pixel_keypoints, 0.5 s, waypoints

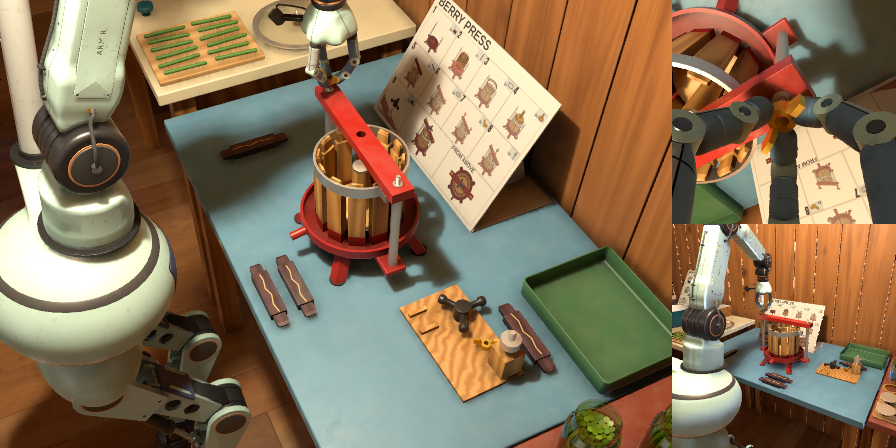R -10 -265 1405, 1 68 74, 61 -59 53, 12, tips 0 -16 146, 12 6 146, -11 6 146. Base. Camera 1136, -1 -68 -73

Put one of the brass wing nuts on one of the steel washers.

R493194503491284505498276500t500510495i487489492m510494495 B500500500
